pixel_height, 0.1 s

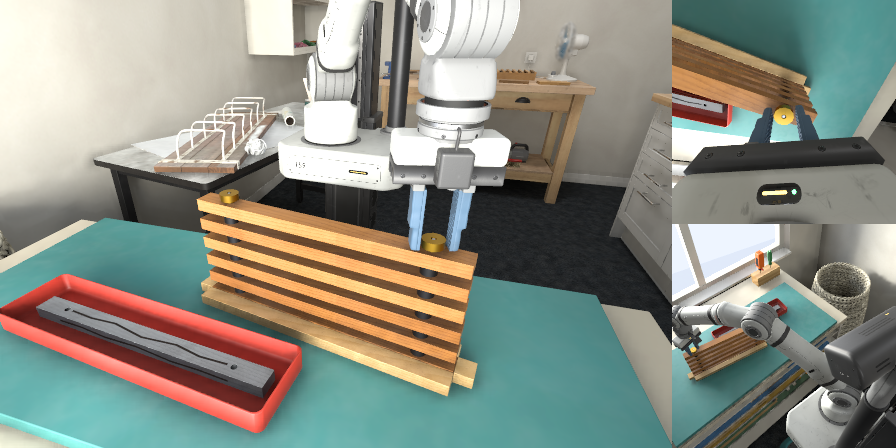R 114 214 387, 0 100 0, 100 0 -3, 32. Base. Camera 429, 0 45 89, 100 -1 0

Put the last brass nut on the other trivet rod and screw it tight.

R432237214500500500468
